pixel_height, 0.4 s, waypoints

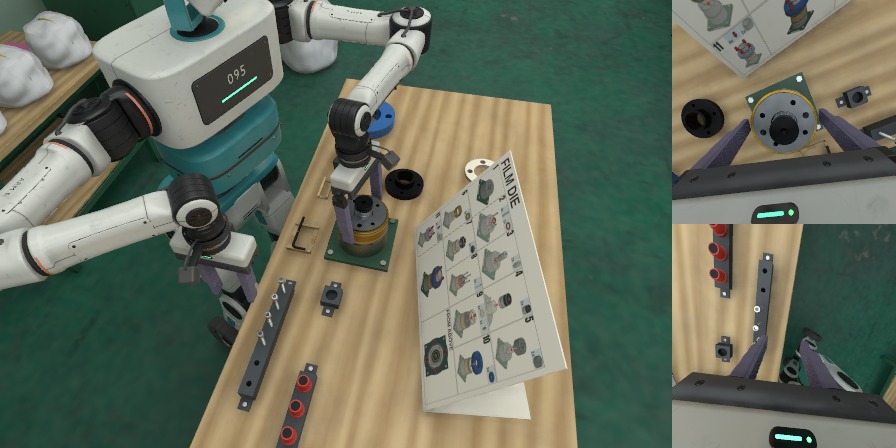R -210 696 386, 0 100 0, -97 0 25, 60. L 42 730 589, 12 99 -7, -49 0 -87, 128. Base. Camera 824, -2 79 61, 100 3 0

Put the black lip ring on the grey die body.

R233289127 L362205126500500500500 B500500500
